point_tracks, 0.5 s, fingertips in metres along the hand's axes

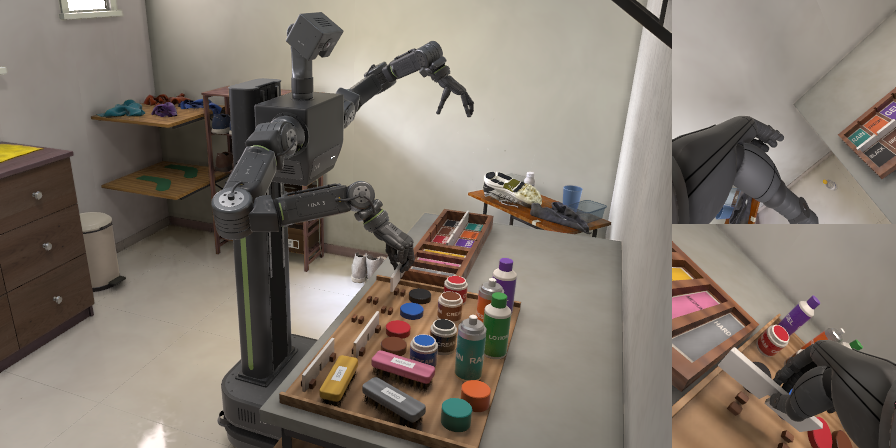R 155 104 1460, 5 94 35, 93 9 -36, 2, tips 13 31 104, 20 45 105, 6 45 105, -8 33 49, -18 34 44. L 379 -358 1938, 0 93 37, -92 -15 36, 81, tips 13 10 103, 18 -89 104, 3 -90 105, -11 -90 102, -24 -88 86. Base. Camera 734, 0 -93 -37
0: (398.6, 219.3, 1.418)
1: (394.8, 265.3, 1.464)
2: (403.4, 266.3, 1.456)
3 thumb: (0.013, 0.031, 0.104)
4 index: (0.020, 0.045, 0.105)
5 middle: (0.006, 0.045, 0.105)
6 ring: (-0.008, 0.033, 0.049)
7 little: (-0.018, 0.034, 0.044)
10: (455.6, 73.7, 1.894)
11: (437.4, 110.5, 1.957)
12: (468.4, 113.0, 1.920)
13 thumb: (0.013, 0.010, 0.103)
14 index: (0.018, -0.089, 0.104)
15 middle: (0.003, -0.090, 0.105)
16 ring: (-0.011, -0.090, 0.102)
17 little: (-0.024, -0.088, 0.086)
base: (0.000, 0.000, 0.000)

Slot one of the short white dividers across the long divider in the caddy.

0: (418.8, 199.2, 1.511)
1: (414.9, 243.1, 1.556)
2: (422.6, 242.6, 1.557)
3 thumb: (0.015, 0.044, 0.099)
4 index: (0.018, 0.038, 0.102)
5 middle: (0.004, 0.040, 0.102)
6 ring: (-0.008, 0.034, 0.048)
10: (455.4, 73.7, 1.894)
11: (437.3, 110.5, 1.957)
12: (468.3, 113.0, 1.920)
